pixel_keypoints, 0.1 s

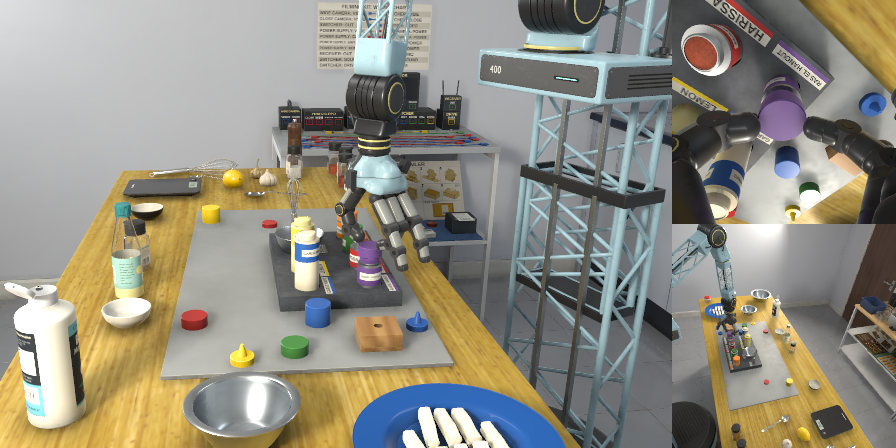R 66 38 1287, -2 95 31, 68 24 -69, 37, tips 0 -33 158, 30 104 171, 0 27 161, -30 105 172. Base. Camera 1455, 2 -95 -31

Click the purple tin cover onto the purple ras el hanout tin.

R536441501526528497542536505t500504498i500500500m500494498r500500500 B500500500
